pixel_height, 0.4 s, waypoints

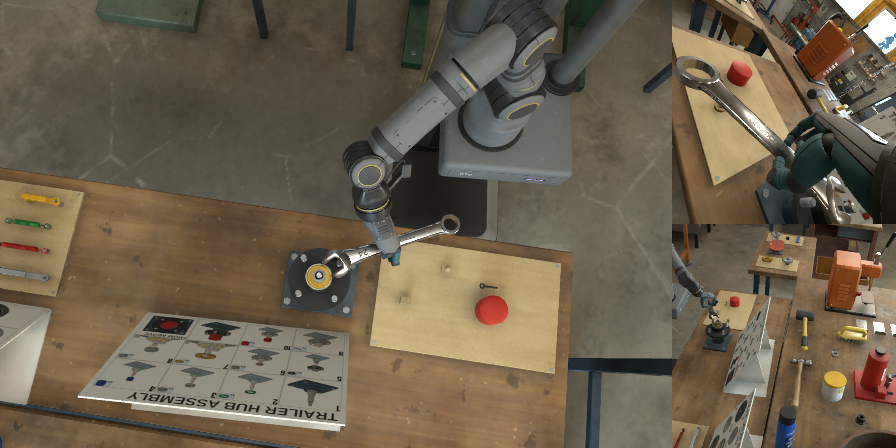R 105 1056 208, 2 100 -2, 32 -2 -95, 9, tips 14 25 90, 14 56 91, 5 38 53. Base. Camera 1172, 1 97 23, 100 -1 0

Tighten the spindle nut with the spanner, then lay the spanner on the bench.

R379250110500498494491t502516493i503485492m500500500
